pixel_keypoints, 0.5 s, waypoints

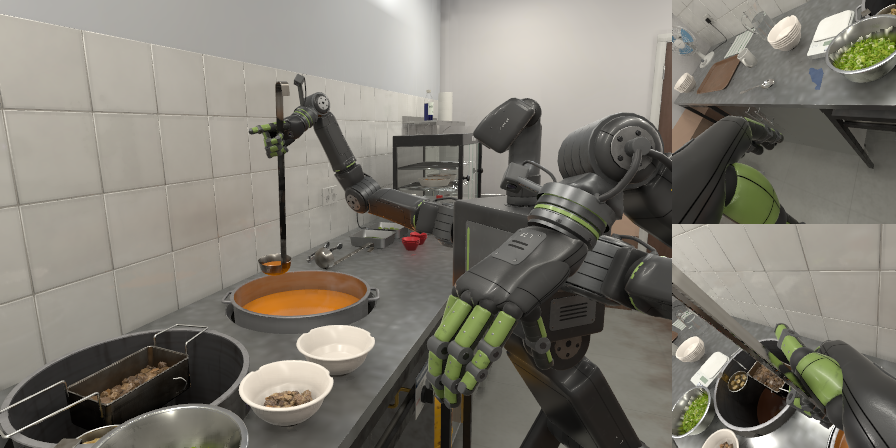R -153 -186 1159, 5 71 -70, -97 20 14, 0, tips 62 98 79, 22 35 64, 5 37 70, -11 38 76, -29 43 46. L 148 137 431, 4 98 19, 95 -9 29, 96, tips 15 12 123, 21 -106 124, 4 -106 125, -13 -107 122, -28 -104 102. Camera 510, -3 -98 -19

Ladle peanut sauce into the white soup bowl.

R441350499443389500436391500t503498501i500502497m500502496r500500497l500500500 L658530499704697499600731499
